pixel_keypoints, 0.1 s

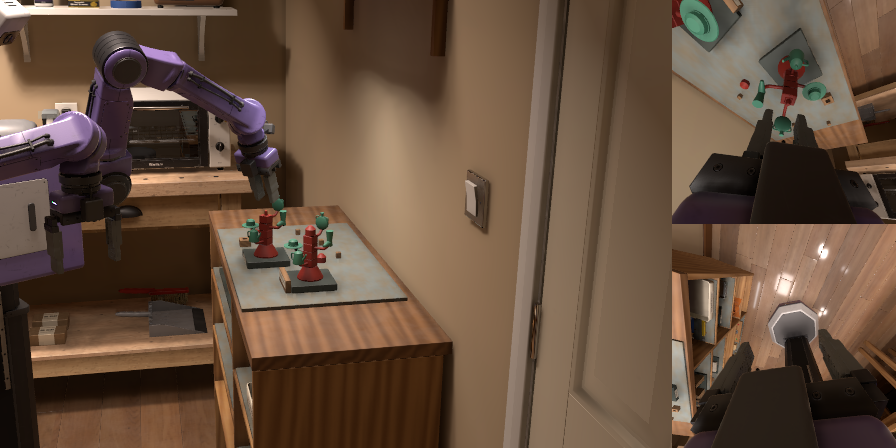R -429 60 1454, -2 96 29, -74 18 -64, 94. L -166 -70 2022, 18 81 55, -85 -16 51, 32. Camera 696, 2 -96 -29

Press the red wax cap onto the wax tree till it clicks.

R246450500 L446384509443451502460455503
